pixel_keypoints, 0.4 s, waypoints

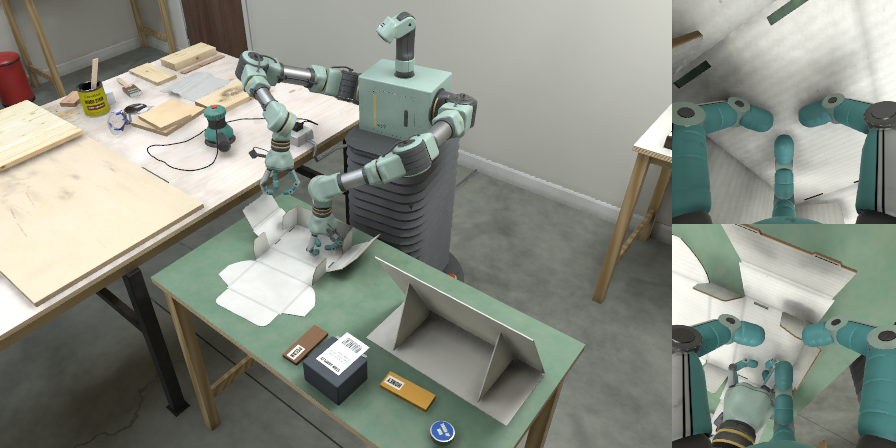R -189 -101 1909, -10 88 45, 71 -25 65, 37, tips 0 -27 132, 23 13 132, -23 13 133. L -48 86 1901, -3 81 59, -56 47 -68, 24, tips 0 22 129, 16 -10 126, -16 -9 127. Base. Camera 1236, -4 -79 -62

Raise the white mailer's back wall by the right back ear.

R425436459417490469437482465t500500500i500500500m500500500 L486498504480549502490536506t500503503i506497507m494497505 B500500500
